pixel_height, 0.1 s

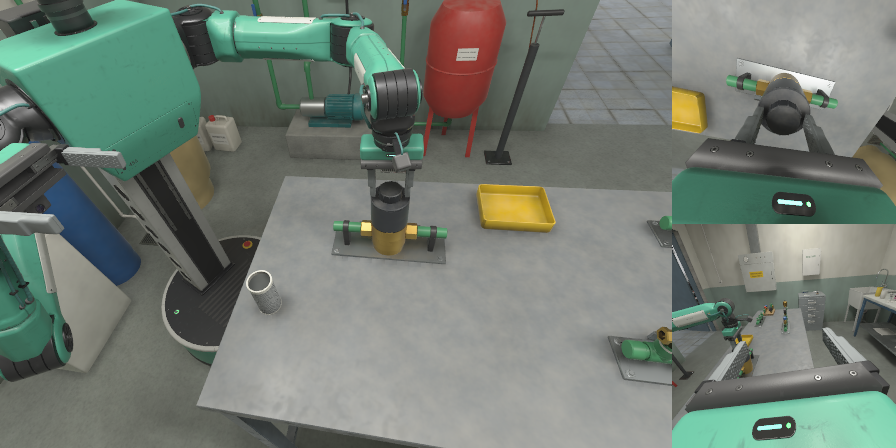R -315 242 291, 99 7 -10, -9 -10 -99, 110. L 69 486 514, 1 100 1, -99 1 12, 59. Base. Camera 673, -7 75 66, 100 9 0

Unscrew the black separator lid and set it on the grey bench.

R082188431 L389189187501555501500 B500500500
